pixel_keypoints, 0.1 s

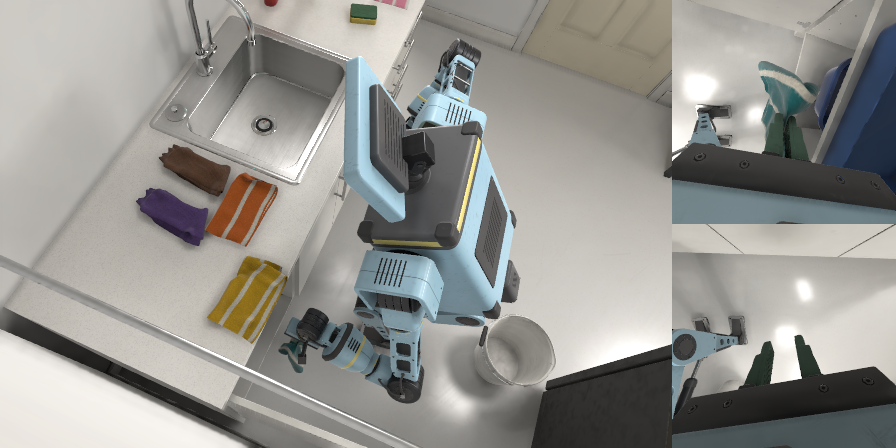R 243 -223 1920, -9 43 90, 14 -89 44, 30. L -118 367 1538, -26 42 87, -89 -45 -5, 5. Base. Camera 2173, 7 -43 -90

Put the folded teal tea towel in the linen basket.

R567389500 L464664497450671495454674496 B500500500
